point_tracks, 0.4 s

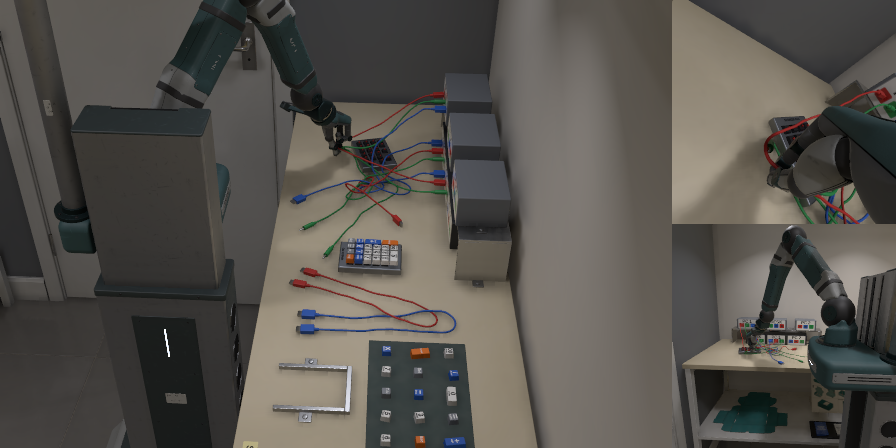R 3 -190 2150, 3 81 58, 68 -44 58, 0, tips 15 42 124, 17 52 126, 6 44 70. Base. Camera 1184, 0 -80 -60
0: (335.1, 107.2, 2.080)
1: (333.7, 150.4, 2.144)
2: (339.0, 147.4, 2.156)
3: (0.015, 0.042, 0.124)
4: (0.017, 0.052, 0.126)
5: (0.006, 0.044, 0.070)
base: (0.000, 0.000, 0.000)

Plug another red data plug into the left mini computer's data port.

0: (335.4, 98.4, 2.065)
1: (333.9, 142.2, 2.129)
2: (339.3, 139.2, 2.141)
3: (0.016, 0.052, 0.121)
4: (0.019, 0.040, 0.122)
5: (0.006, 0.044, 0.065)
